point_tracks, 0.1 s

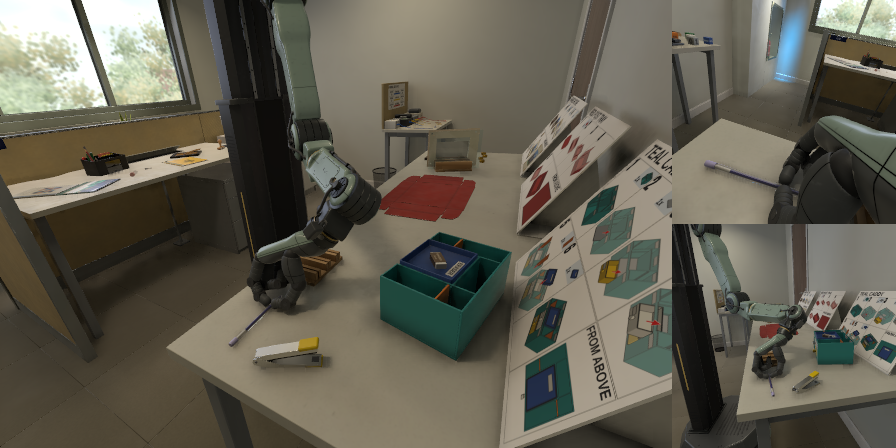R -124 158 579, -18 98 7, -86 -20 48, 0, tips 23 43 128, 26 64 131, 8 54 76, -13 51 68. Base. Camera 1154, -7 -91 -41
0: (280.7, 244.6, 0.570)
1: (273.9, 307.8, 0.575)
2: (266.0, 304.4, 0.584)
3: (0.023, 0.043, 0.128)
4: (0.026, 0.064, 0.131)
5: (0.008, 0.054, 0.076)
6: (-0.013, 0.051, 0.068)
base: (0.000, 0.000, 0.000)

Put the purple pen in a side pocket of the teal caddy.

0: (280.1, 240.9, 0.567)
1: (273.3, 304.5, 0.571)
2: (265.3, 301.1, 0.581)
3: (0.023, 0.048, 0.126)
4: (0.026, 0.058, 0.128)
6: (-0.013, 0.052, 0.068)
